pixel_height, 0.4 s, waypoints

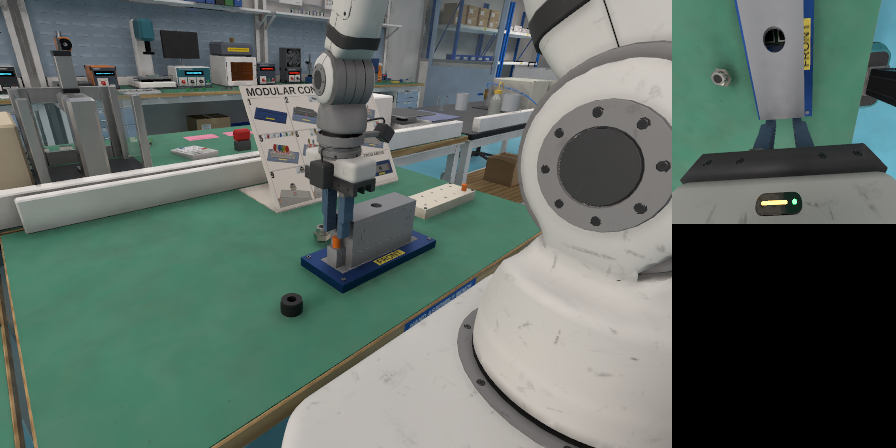R 10 259 545, 0 100 1, 67 1 -75, 23. Base. Camera 346, 2 42 91, 100 -4 0

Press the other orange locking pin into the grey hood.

R354188143500483500500 B500500500
